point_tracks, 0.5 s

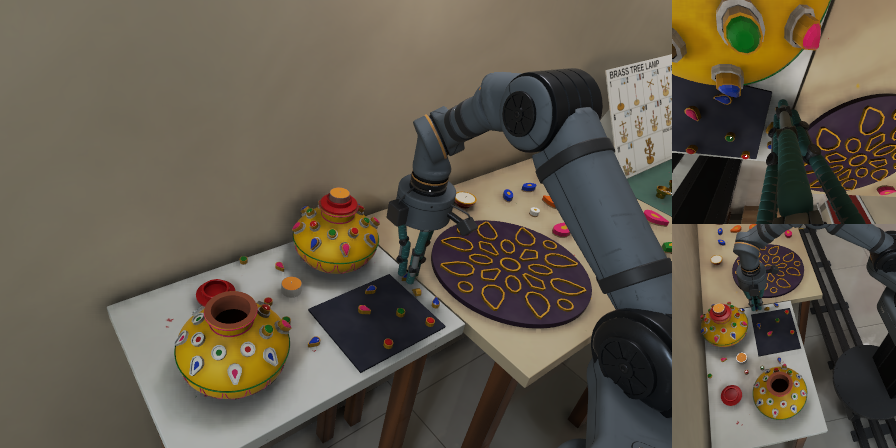R 145 95 989, -7 80 59, -4 -59 80, 14. Base. Camera 1426, 7 -80 -59
0: (419.0, 222.1, 0.918)
1: (410.0, 277.2, 0.975)
2: (407.3, 265.6, 1.002)
base: (0.000, 0.000, 0.000)

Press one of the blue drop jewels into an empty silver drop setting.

0: (402.7, 222.8, 0.859)
1: (397.3, 276.4, 0.928)
2: (395.4, 268.7, 0.943)
